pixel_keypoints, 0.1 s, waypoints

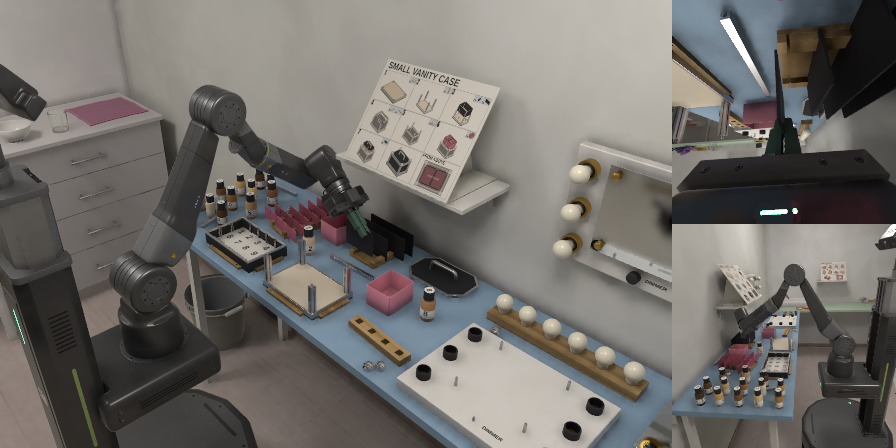R 76 22 1572, 49 86 -17, 76 -32 57, 2. Base. Camera 908, 0 -87 -50

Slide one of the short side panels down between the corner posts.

R492447483512506485516503482 B500500500
